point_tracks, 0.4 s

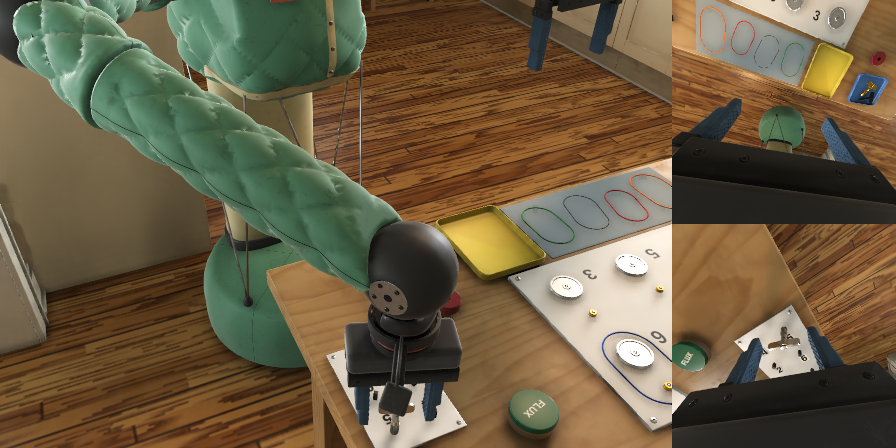R 66 204 687, 1 78 62, -100 4 -5, 62. L 330 -245 889, 0 79 62, -88 30 -38, 110. Camera 628, 0 -79 -61
0: (401.7, 335.2, 0.612)
1: (432.0, 406.2, 0.689)
2: (358.2, 410.5, 0.685)
10: (587.2, -36.5, 0.815)
11: (532.0, 60.3, 0.865)
12: (599.1, 42.6, 0.914)

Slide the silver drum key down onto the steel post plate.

0: (401.4, 334.2, 0.611)
1: (431.8, 405.5, 0.687)
2: (357.9, 409.8, 0.683)
10: (587.2, -36.6, 0.815)
11: (532.0, 60.3, 0.865)
12: (599.1, 42.6, 0.914)
